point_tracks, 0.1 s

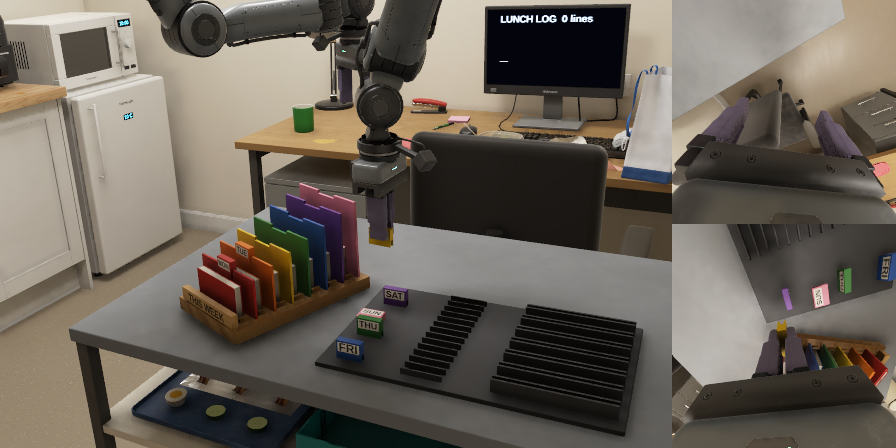R 74 9 1183, 5 93 36, -53 33 -78, 11. L 44 -266 1573, 4 93 36, -42 -31 85, 94. Base. Camera 1410, -4 -93 -36
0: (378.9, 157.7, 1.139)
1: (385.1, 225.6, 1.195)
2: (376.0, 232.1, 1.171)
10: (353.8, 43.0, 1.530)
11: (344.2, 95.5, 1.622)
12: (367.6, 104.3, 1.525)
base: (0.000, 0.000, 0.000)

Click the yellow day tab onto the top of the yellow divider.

0: (348.4, 146.8, 1.115)
1: (354.8, 217.9, 1.166)
2: (347.7, 221.9, 1.152)
10: (353.5, 43.3, 1.530)
11: (343.8, 95.7, 1.622)
12: (367.2, 104.6, 1.525)
